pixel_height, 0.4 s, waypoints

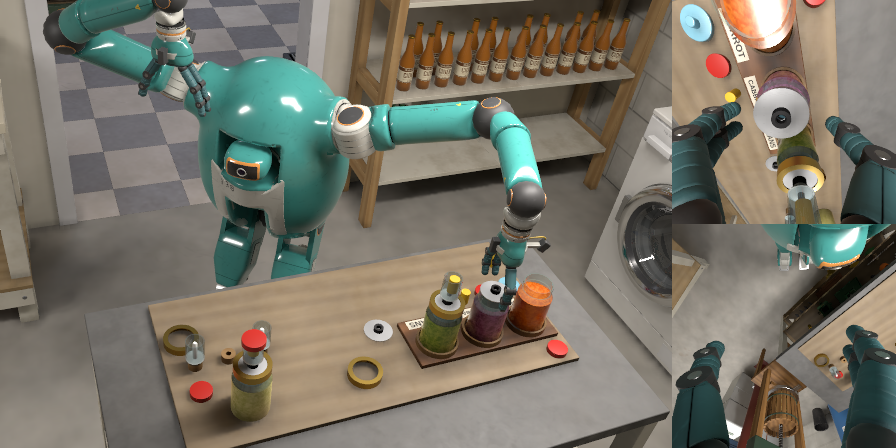R -262 861 1451, 0 100 0, 94 0 -34, 126, tips 0 -75 146, 12 74 147, -12 74 147. L 458 1091 1185, -1 100 0, 9 0 -100, 91, tips 0 54 145, 12 -53 147, -12 -54 147. Base. Camera 1259, 7 63 78, 99 -10 0

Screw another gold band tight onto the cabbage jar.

R173098398 L436292191500469500499t500500500i500500500m500500500
